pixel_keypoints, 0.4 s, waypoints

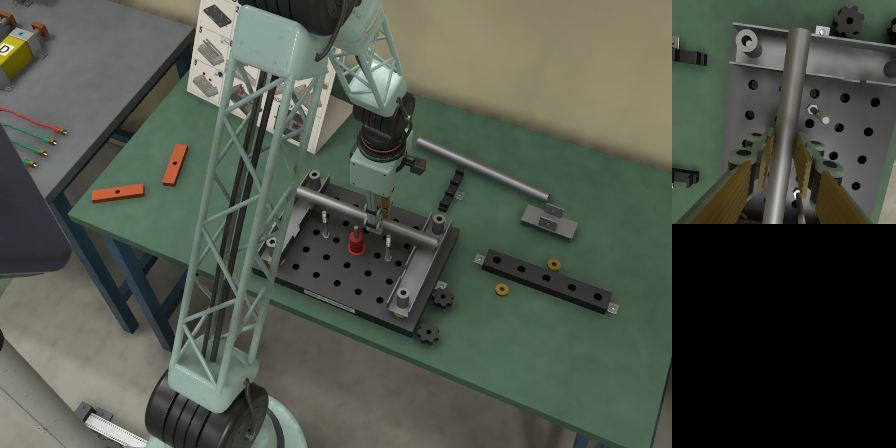R 91 -13 1543, 2 57 82, -43 75 -50, 26. Base. Camera 1368, -4 -57 -82

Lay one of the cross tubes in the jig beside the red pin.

R545443504545485502539503505 B500500500
